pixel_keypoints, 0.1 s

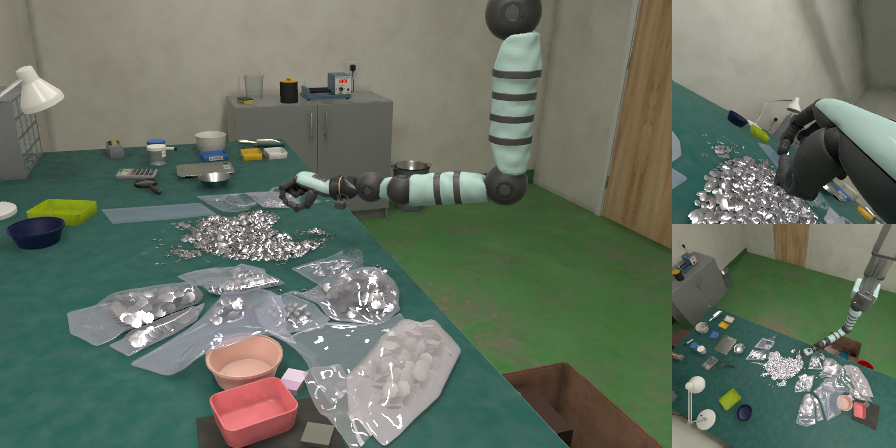R -133 -53 1541, -68 57 45, -67 -74 -6, 0, tips 15 39 109, 21 52 110, 5 44 65, -12 42 58, -28 39 52. Base. Camera 661, 1 -93 -36

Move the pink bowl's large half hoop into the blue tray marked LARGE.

R479427500t501504498i500496498m500500500r500500500l500500500 B500457500
